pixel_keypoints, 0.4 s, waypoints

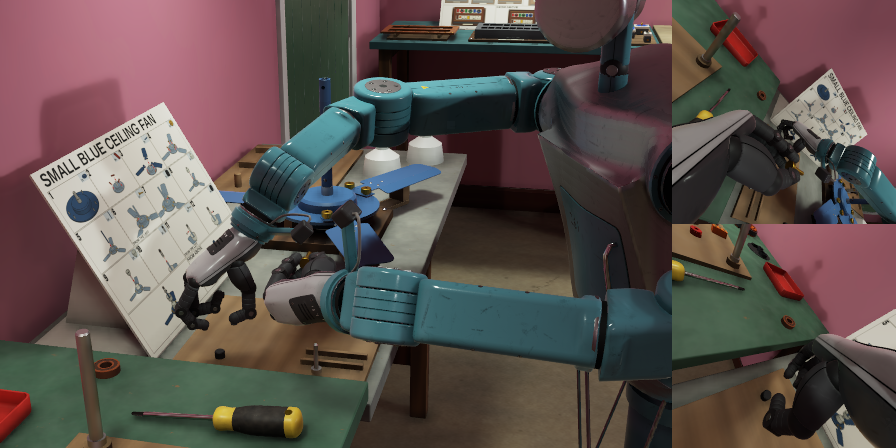R -159 143 1213, 4 95 30, -94 14 -30, 15, tips 17 26 106, 17 68 108, 7 43 74. L -36 47 1027, 6 -33 94, 86 -47 -22, 5, tips 15 -34 124, 25 -54 126, 6 -54 125. Base. Camera 616, -2 -93 -36

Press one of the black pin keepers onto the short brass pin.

R375549499396665505368673503t500500500i500500500m500500500 L457625500475554501461565500t502491497i497507497m500503499 B500500500
